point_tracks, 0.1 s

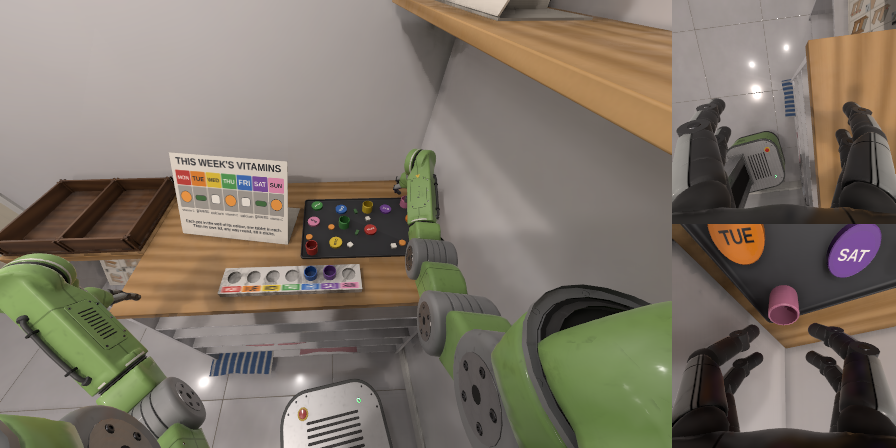R 299 -138 913, 19 17 97, -94 -26 23, 54, tips 18 -35 147, 18 35 147, -18 35 146, -18 -34 146. L -560 247 549, -28 60 75, 10 -76 65, 126, tips 18 74 147, 18 -74 147, -18 -74 147, -18 74 147. Base. Camera 692, 0 -65 -76
0: (412.6, 178.4, 0.797)
1: (417.5, 191.3, 0.904)
2: (399.2, 187.1, 0.921)
3: (0.018, -0.035, 0.147)
4: (0.018, 0.035, 0.147)
5: (-0.018, 0.035, 0.146)
6: (-0.018, -0.034, 0.146)
10: (78.4, 308.1, 0.460)
11: (127.5, 295.1, 0.597)
12: (81.9, 357.9, 0.502)
13: (0.018, 0.074, 0.147)
14: (0.018, -0.074, 0.147)
15: (-0.018, -0.074, 0.147)
16: (-0.018, 0.074, 0.147)
base: (0.000, 0.000, 0.000)

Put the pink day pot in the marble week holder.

0: (410.9, 183.0, 0.820)
1: (415.9, 195.0, 0.928)
2: (398.0, 190.9, 0.945)
6: (-0.018, -0.035, 0.146)
10: (78.4, 308.1, 0.460)
11: (127.5, 295.0, 0.597)
12: (82.0, 357.8, 0.502)
